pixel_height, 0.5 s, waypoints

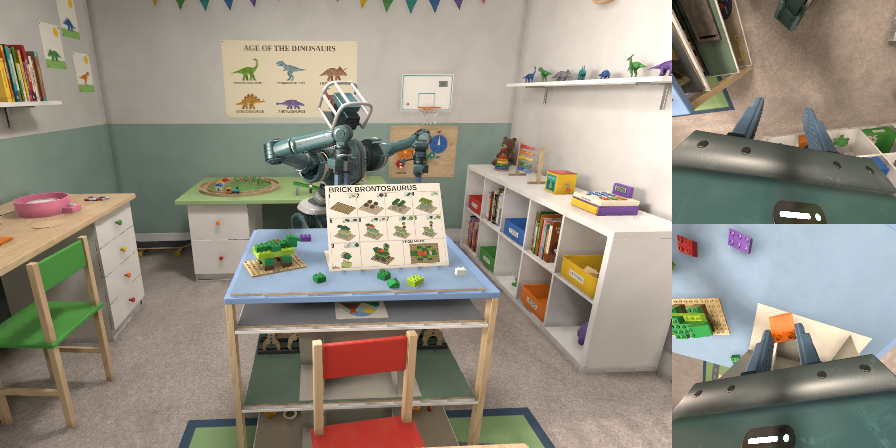R 24 346 1488, -1 100 -2, 79 2 62, 30. L 419 453 2015, -1 100 0, 31 0 95, 54. Base. Camera 584, 0 31 95, 100 0 0

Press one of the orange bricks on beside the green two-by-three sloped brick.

R305194238499589499470 L417186131500502499500 B500500500
